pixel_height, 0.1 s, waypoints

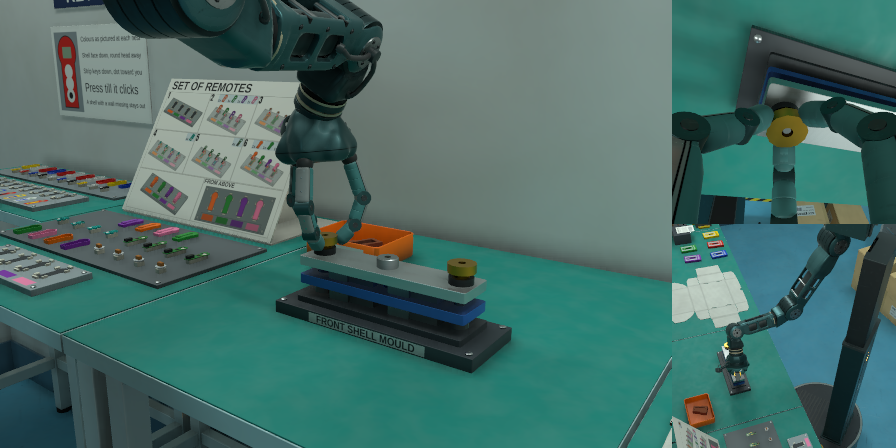R -16 217 775, 7 99 -10, 63 -12 -77, 24, tips 0 -18 150, 19 11 151, -19 11 152. Base. Camera 313, 0 25 97, 100 0 0

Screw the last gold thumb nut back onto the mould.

R323235096500539500485t500521488i469483478m533482476 B500500500
